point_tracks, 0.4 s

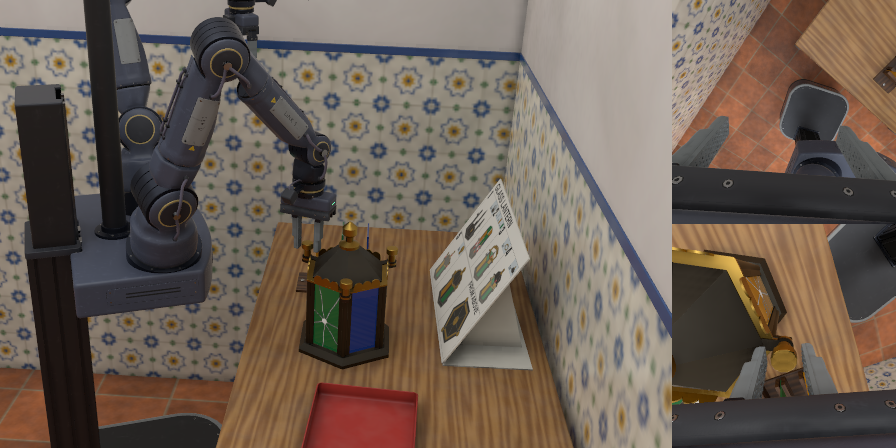R -62 43 1861, -3 91 42, -93 -18 31, 35. L -244 -427 2223, -4 91 42, 51 38 -77, 110. Camera 1040, 4 -90 -43
0: (307.7, 191.8, 1.810)
1: (318.2, 245.3, 1.852)
2: (294.8, 240.6, 1.869)
10: (240.4, 10.8, 2.172)
11: (251.6, 63.7, 2.172)
12: (230.3, 51.9, 2.273)

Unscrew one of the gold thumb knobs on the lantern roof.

0: (307.6, 192.0, 1.811)
1: (314.9, 244.8, 1.855)
2: (297.9, 241.4, 1.867)
10: (240.3, 10.8, 2.171)
11: (251.6, 63.7, 2.172)
12: (230.3, 51.9, 2.272)
